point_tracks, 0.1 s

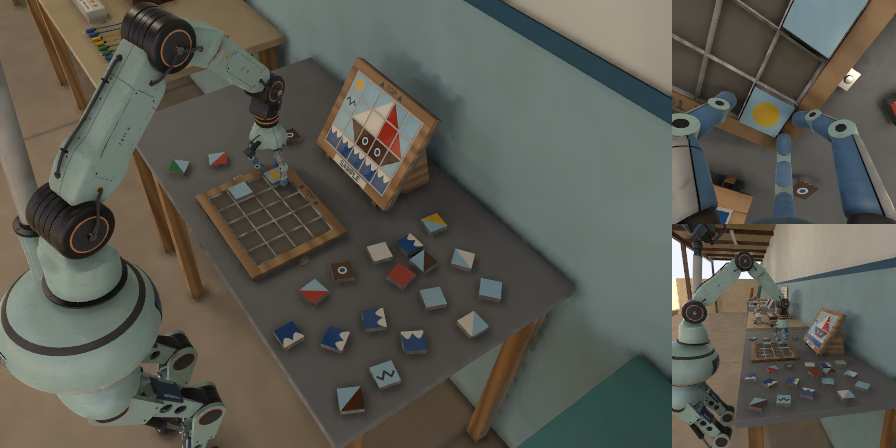R -172 -152 1538, -2 68 73, -55 -62 56, 53, tips 0 -65 146, 16 10 146, -17 9 146. Base. Camera 1074, 1 -67 -74
0: (267.1, 129.8, 1.450)
1: (277.0, 173.7, 1.517)
2: (263.6, 158.3, 1.558)
3: (0.000, -0.065, 0.146)
4: (0.016, 0.010, 0.146)
5: (-0.017, 0.009, 0.146)
base: (0.000, 0.000, 0.000)

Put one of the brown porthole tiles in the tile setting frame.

0: (267.1, 129.8, 1.450)
1: (276.7, 173.4, 1.518)
2: (263.8, 158.6, 1.557)
3: (0.000, -0.063, 0.147)
4: (0.015, 0.009, 0.146)
5: (-0.015, 0.009, 0.147)
